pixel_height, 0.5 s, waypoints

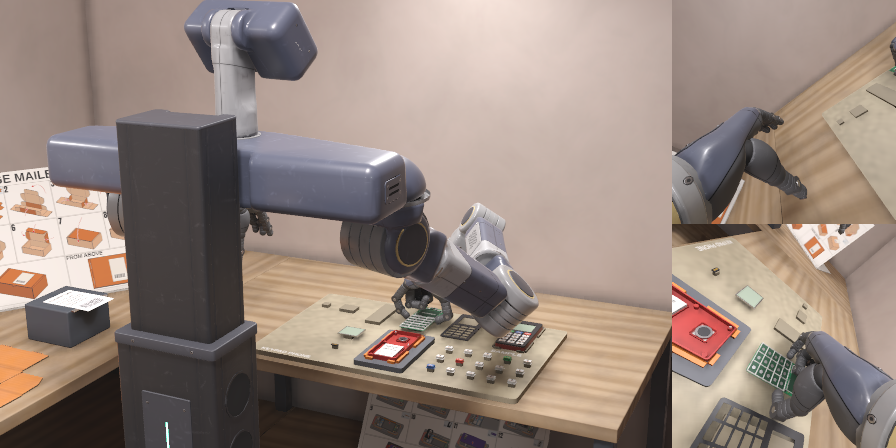R 159 745 1893, -1 100 0, -89 0 46, 35, tips 15 13 111, 15 81 112, 6 43 74, -10 40 66, -22 40 59. L -175 598 1946, 11 97 23, -43 26 -86, 96, tips 15 12 123, 21 -106 124, 4 -106 125, -13 -107 122, -28 -104 102. Base. Camera 760, 0 28 96, 100 2 0

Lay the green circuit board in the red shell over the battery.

R421321013500500500493t501505496i501495496m500500499r500500500l500500500 L252244162 B501499500
